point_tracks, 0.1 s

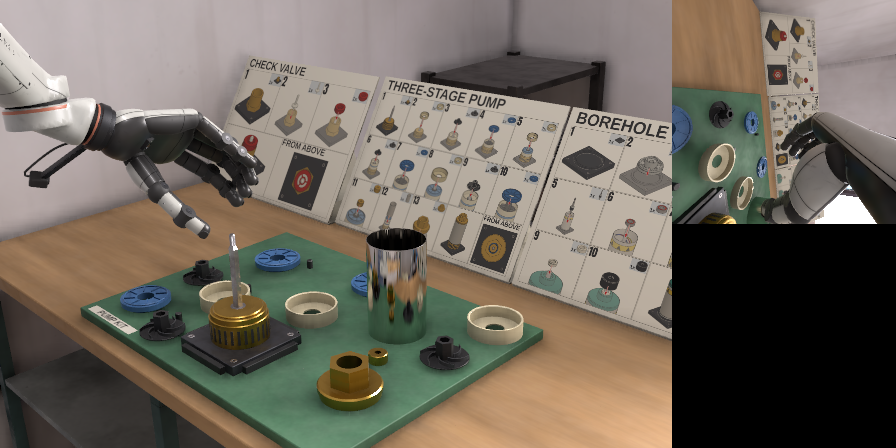R -173 -23 1238, 71 70 6, 36 -43 83, 92, tips 21 10 177, 30 123 178, 6 123 178, -18 124 173, -38 125 156. Base. Camera 594, -4 -93 -36
0: (157.3, 149.7, 1.231)
1: (197.8, 224.0, 1.192)
2: (233.9, 192.2, 1.284)
3: (0.021, 0.010, 0.177)
4: (0.030, 0.123, 0.178)
5: (0.006, 0.123, 0.178)
6: (-0.018, 0.124, 0.173)
7: (-0.038, 0.125, 0.156)
base: (0.000, 0.000, 0.000)

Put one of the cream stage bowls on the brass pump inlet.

0: (154.8, 173.0, 1.239)
1: (195.4, 247.6, 1.200)
2: (230.1, 215.0, 1.295)
3: (0.022, 0.010, 0.177)
7: (-0.039, 0.127, 0.155)
